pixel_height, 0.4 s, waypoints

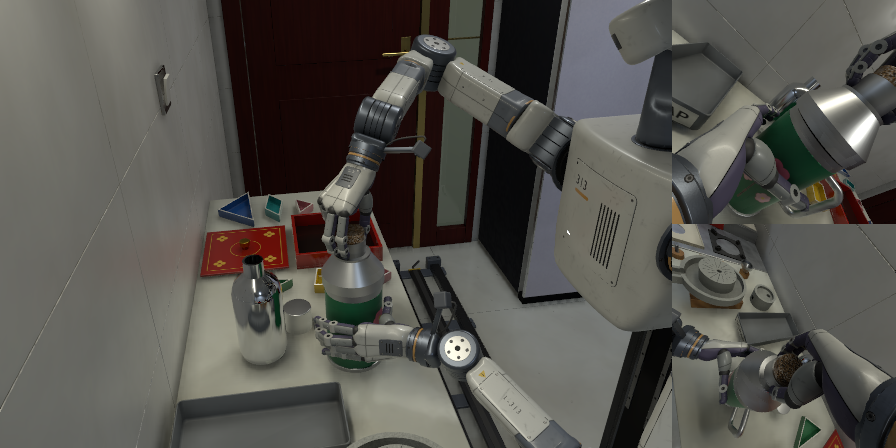R 9 497 835, 0 100 0, -64 0 -77, 42, tips 15 17 124, 24 74 125, 6 74 125, -10 43 56, -22 42 51. L 9 637 827, -42 9 90, 91 0 42, 96, tips 15 26 115, 21 -119 116, 4 -120 117, -13 -120 114, -30 -122 87. Base. Camera 750, -2 48 88, 100 4 0

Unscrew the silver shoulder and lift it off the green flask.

R352208315500503500485t502528493i498486497m500486496r499500501l501499501 L364319123497500499500t500500500i500500500m500500500r500500499l502506506 B500500500
